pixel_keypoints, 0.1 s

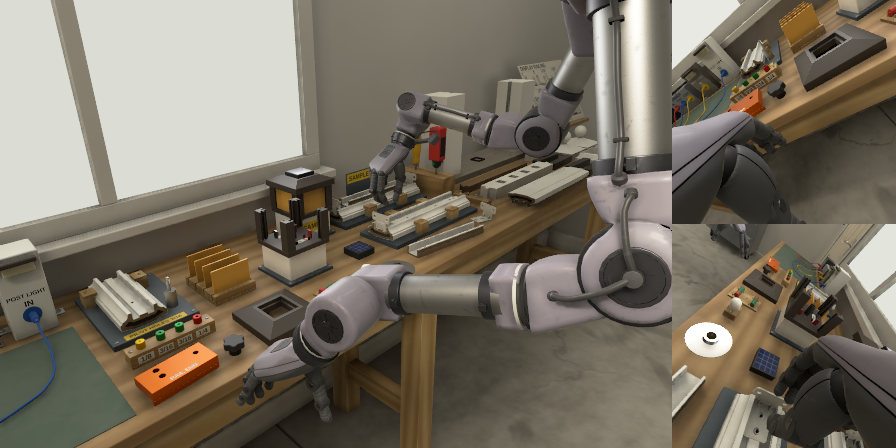R 140 -67 1236, 9 91 40, -85 27 -45, 19, tips 15 30 124, 22 64 125, 5 64 125, -11 40 66, -27 38 59. L -65 269 726, 4 93 38, 85 17 -50, 96, tips 15 12 123, 26 -105 124, 5 -106 125, -16 -106 122, -40 -102 103. Base. Camera 1264, -4 -93 -37

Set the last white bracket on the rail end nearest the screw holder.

R561393510568459504556461513t500500500i500499500m500500500r500500499l500500499 L451662500488781500428741500 B500500500
